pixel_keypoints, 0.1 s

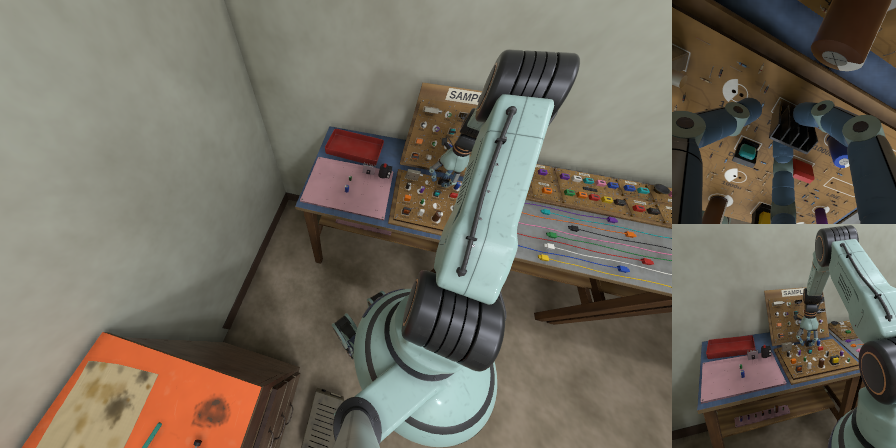R 421 -174 886, 0 49 87, 96 24 -13, 28, tips 0 -29 147, 16 8 147, -16 8 147. Base. Head -32 61. Camera 728, 0 -48 -87

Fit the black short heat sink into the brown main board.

R618401506600433504608436506t500500500i491498496m510498496 E500499
